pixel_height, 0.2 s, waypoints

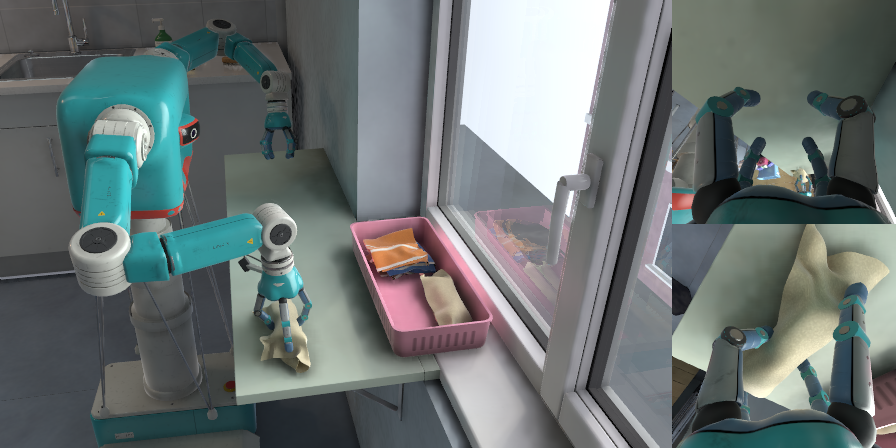R -106 730 971, 5 100 1, 98 -5 17, 37, tips 0 -24 123, 81 0 120, 0 26 124, -78 0 121. L -175 679 1730, 4 94 -35, 77 19 61, 69, tips 0 41 123, 42 0 123, 0 -41 123, -41 0 123. Base. Camera 768, 0 47 88, 100 1 0

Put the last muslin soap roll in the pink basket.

R283312061500500500485t500520491i504500497m500472486r503500501 L279154089500500500501t500500500i500500500m500500500r500500500 B499500500
